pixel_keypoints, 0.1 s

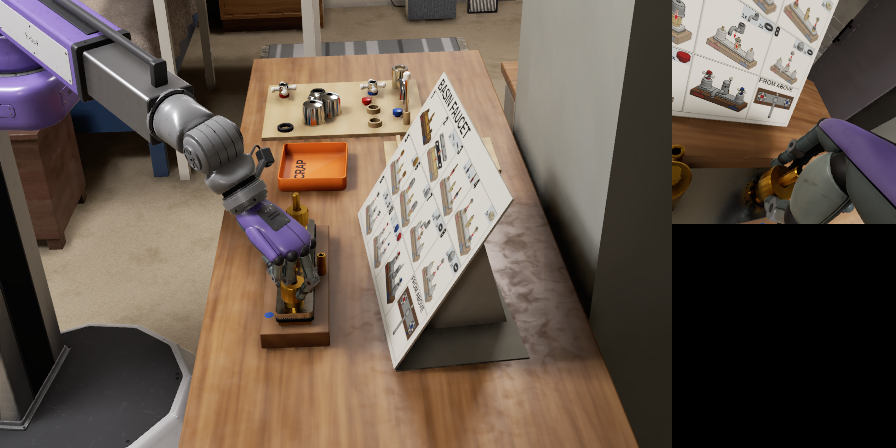R -61 86 1266, 4 84 54, 81 29 -51, 27, tips 14 25 122, 26 66 123, 5 68 123, -8 28 66, -17 30 58. Camera 824, -4 -85 -53

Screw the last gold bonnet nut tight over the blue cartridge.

R451480501450580499464593501t506534485i494476493m500482492r500500498l501500501
